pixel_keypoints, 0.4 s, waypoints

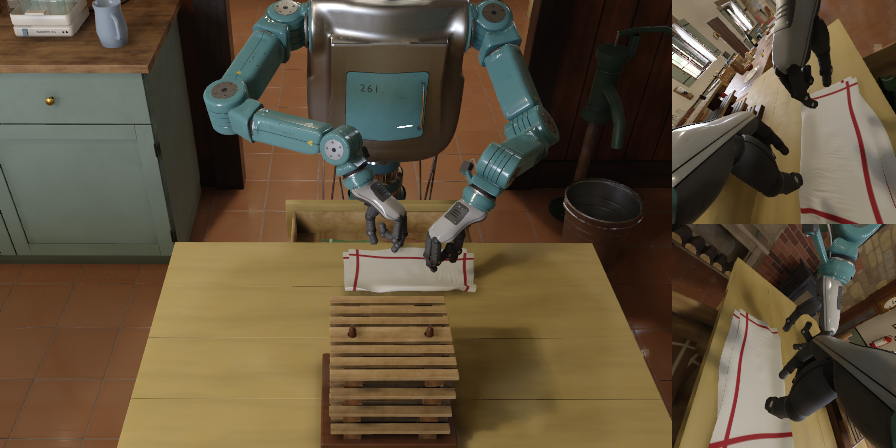R 99 38 1409, -3 85 53, 82 32 -47, 19, tips 15 23 124, 15 71 126, 6 44 74. L 213 74 1365, 2 79 62, 83 -36 43, 19, tips 15 -23 124, 15 -71 125, 7 -44 74. Base. Camera 1779, 0 -78 -62

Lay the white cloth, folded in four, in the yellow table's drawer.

R566440526553518512574522519t500500500i499500500m500500499 L592481512598554503577557510t500500500i500500500m500501500 B500500500
